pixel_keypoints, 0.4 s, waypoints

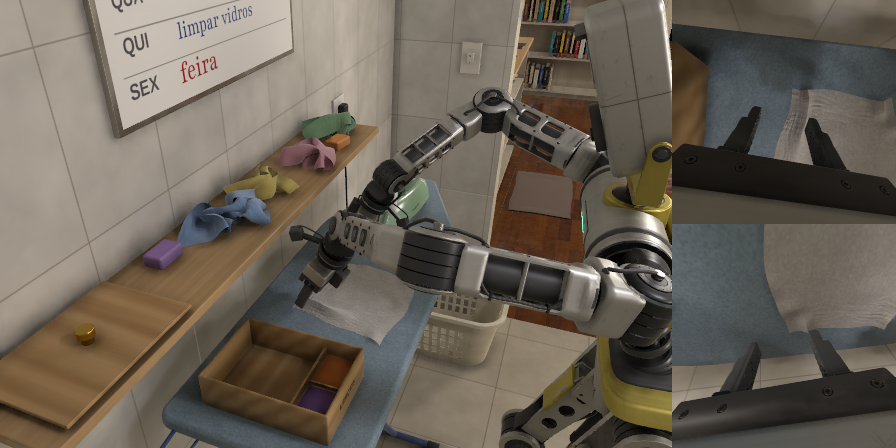R 31 46 1339, -43 72 54, -24 49 -84, 61. L -54 146 1164, -37 66 65, 52 -43 73, 56. Base. Camera 1653, -2 -87 -50

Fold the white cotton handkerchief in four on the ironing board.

R531465496529514496512534508 L492539500483593489476623485
